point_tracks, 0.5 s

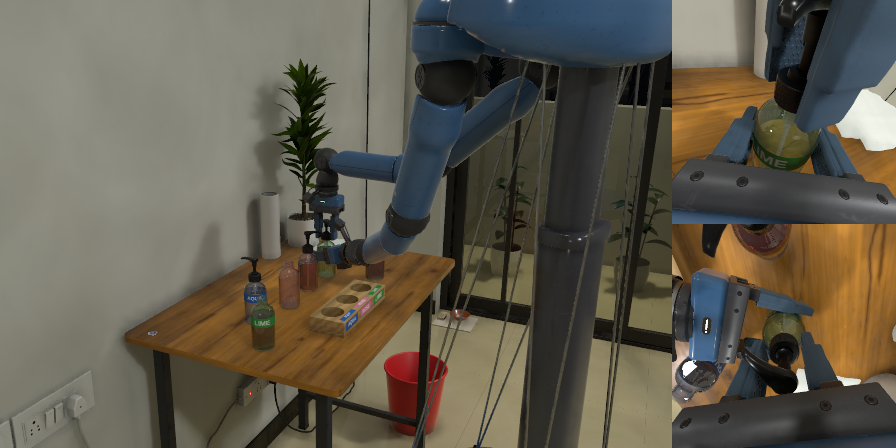R -28 31 1978, -1 95 30, -91 -14 40, 39. L -37 89 2007, -57 5 82, 80 -17 57, 59. Base. Camera 1500, 1 -95 -30
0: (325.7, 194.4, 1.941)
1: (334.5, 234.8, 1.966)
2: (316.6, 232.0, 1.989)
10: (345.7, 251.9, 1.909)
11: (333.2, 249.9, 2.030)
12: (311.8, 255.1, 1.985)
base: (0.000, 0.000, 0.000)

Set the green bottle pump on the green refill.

0: (325.6, 194.6, 1.942)
1: (328.5, 234.0, 1.974)
2: (322.4, 233.1, 1.982)
10: (345.8, 251.9, 1.909)
11: (332.0, 250.2, 2.027)
12: (313.1, 254.8, 1.987)
